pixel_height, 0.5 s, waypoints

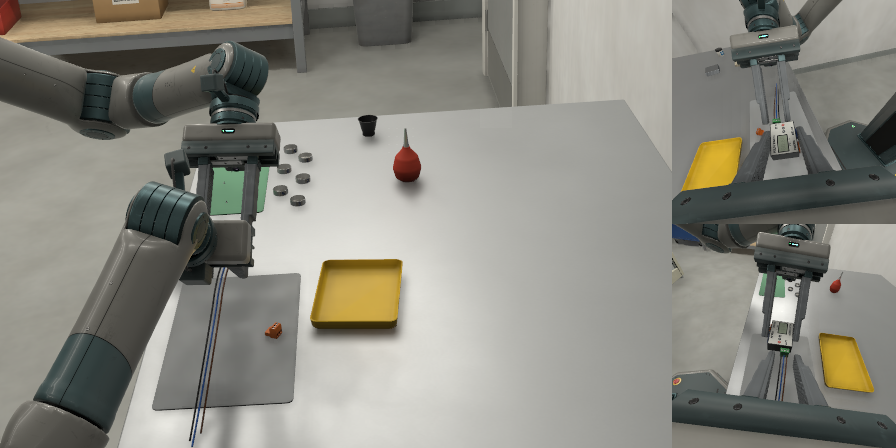R -192 675 1171, 9 66 74, 99 0 -11, 34. L -198 666 1226, -9 64 -76, -99 0 11, 47. Camera 767, -3 47 88, 100 7 0

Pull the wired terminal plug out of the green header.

R224266092500500500466 L223240101499500500490
